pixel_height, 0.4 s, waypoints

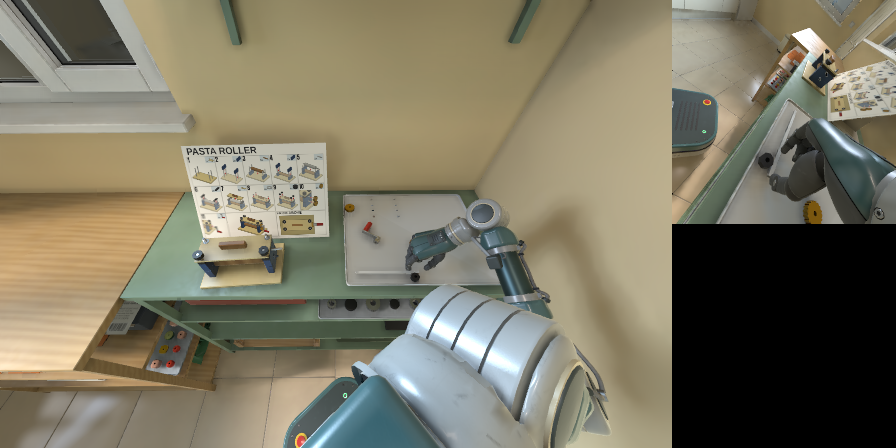R 232 569 313, -1 100 -1, -100 -1 -3, 21, tips 15 22 124, 15 72 126, 6 43 74, -10 40 66, -21 39 59. Base. Head -39 50. Camera 618, 0 77 64, 100 0 0

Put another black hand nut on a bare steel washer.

R422267050501500498499t500500500i500500500m500500500r500500500l500500500 B500500500
